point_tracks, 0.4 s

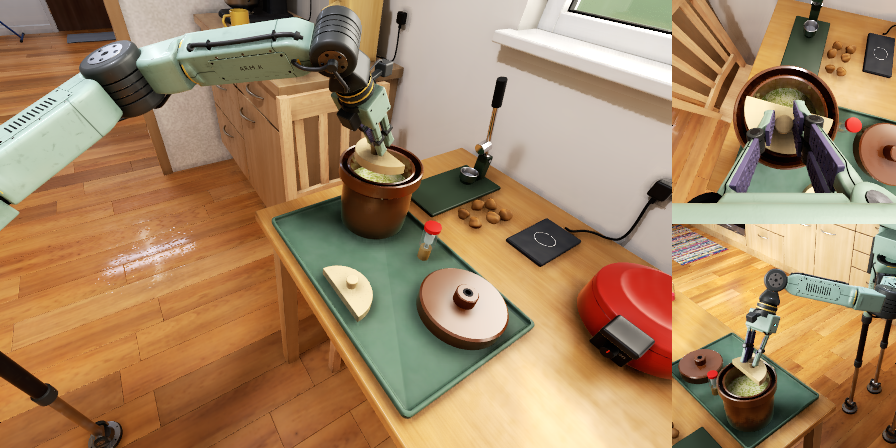R 85 -174 689, 35 34 88, 73 50 -48, 23. Camera 569, 6 -74 -67
0: (360.0, 100.5, 0.584)
1: (368.3, 134.9, 0.699)
2: (384.6, 142.7, 0.679)

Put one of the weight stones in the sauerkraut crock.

0: (359.4, 104.8, 0.588)
1: (369.6, 139.0, 0.701)
2: (382.1, 145.1, 0.685)
